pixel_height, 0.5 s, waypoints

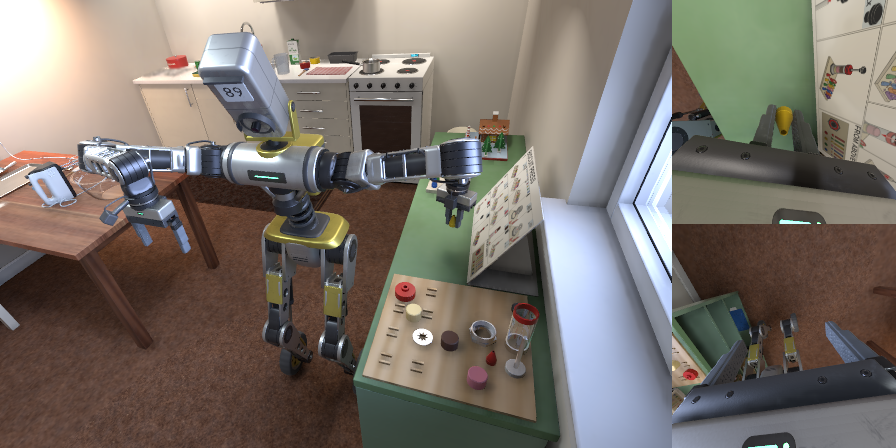R -473 525 697, 0 100 0, -94 0 34, 110. L 310 730 961, 0 100 0, 73 0 -68, 23. Base. Camera 831, -6 59 81, 100 10 0

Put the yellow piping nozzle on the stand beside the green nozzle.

R165242306 L452221101500500500497 B349500499
